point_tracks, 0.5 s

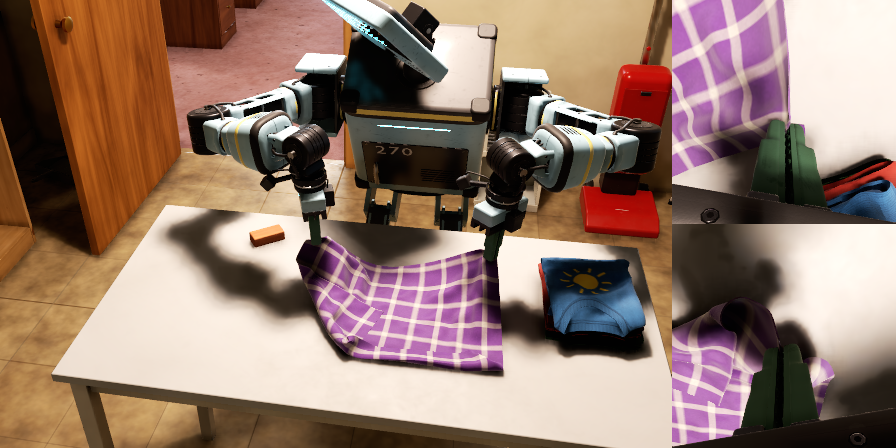R -42 28 1529, 8 85 52, -13 -51 85, 2. L 311 58 1478, -6 84 54, 76 -32 57, 2. Base. Camera 1813, -1 -83 -56
0: (309.3, 185.7, 1.466)
1: (315.3, 239.3, 1.519)
2: (314.1, 233.6, 1.538)
10: (501.0, 201.0, 1.413)
11: (493.5, 250.2, 1.485)
12: (486.5, 253.9, 1.472)
base: (0.000, 0.000, 0.000)

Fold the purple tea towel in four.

0: (297.0, 150.7, 1.433)
1: (305.9, 208.4, 1.477)
2: (304.8, 203.8, 1.497)
10: (509.6, 167.3, 1.373)
11: (497.7, 221.0, 1.440)
12: (491.0, 224.7, 1.423)
